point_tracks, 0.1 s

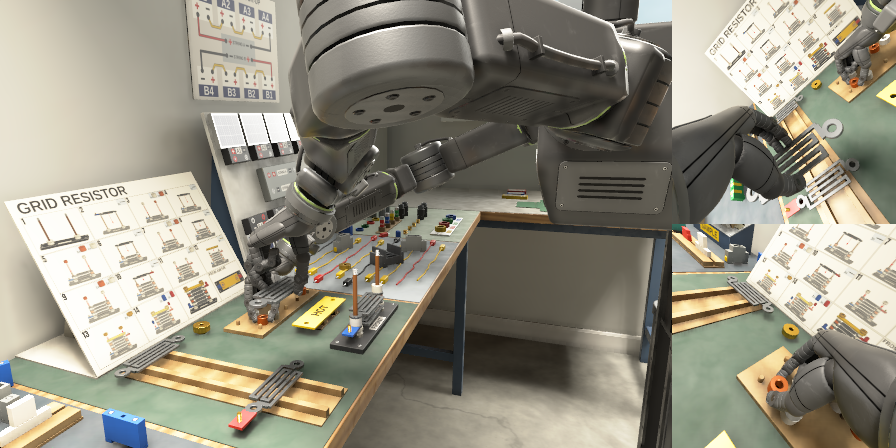R -137 171 889, 2 99 -13, -100 2 2, 8, tips 13 24 104, 13 51 106, 5 37 61, -8 34 54, -18 33 49. L -75 83 655, 1 98 21, 92 7 -38, 34, tips 13 -15 105, 20 -62 105, 5 -62 105, -9 -36 47, -17 -32 45. Base. Camera 378, -2 -98 -22
0: (261.2, 250.9, 0.905)
1: (268.3, 315.4, 0.889)
2: (253.4, 315.6, 0.889)
3: (0.013, 0.024, 0.104)
4: (0.013, 0.051, 0.106)
5: (0.005, 0.037, 0.061)
6: (-0.008, 0.034, 0.054)
7: (-0.018, 0.033, 0.049)
10: (276.5, 196.6, 0.630)
11: (297.8, 285.9, 0.644)
12: (262.8, 281.3, 0.665)
13: (0.013, -0.015, 0.105)
14: (0.020, -0.062, 0.105)
15: (0.005, -0.062, 0.105)
16: (-0.009, -0.036, 0.047)
17: (-0.017, -0.032, 0.045)
base: (0.000, 0.000, 0.000)

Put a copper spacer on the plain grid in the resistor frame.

0: (262.7, 242.7, 0.900)
1: (267.7, 307.5, 0.884)
2: (256.9, 307.6, 0.884)
3: (0.014, 0.039, 0.100)
4: (0.015, 0.038, 0.101)
5: (0.005, 0.037, 0.058)
6: (-0.008, 0.034, 0.052)
7: (-0.017, 0.034, 0.047)
10: (276.6, 196.3, 0.630)
11: (292.9, 285.0, 0.647)
12: (267.4, 281.7, 0.662)
13: (0.015, -0.040, 0.098)
14: (0.019, -0.048, 0.102)
15: (0.004, -0.049, 0.101)
16: (-0.009, -0.035, 0.047)
17: (-0.017, -0.033, 0.045)
